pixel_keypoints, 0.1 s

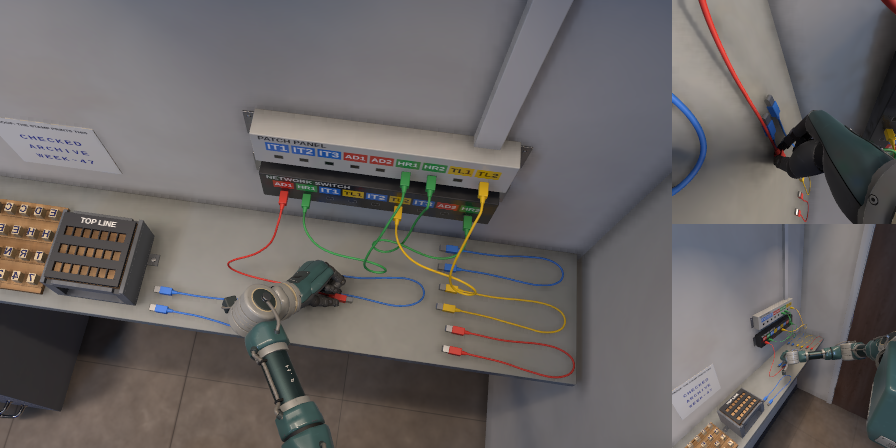R -3 139 1250, 60 44 66, 25 -89 37, 0, tips 15 36 125, 16 58 127, 7 43 71, -10 40 63, -21 39 57. Base. Camera 2076, 0 -38 -93

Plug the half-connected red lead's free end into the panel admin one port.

R458569493496615492499597494t501511497i502487496m500500498r500500498l500500498 B500500500
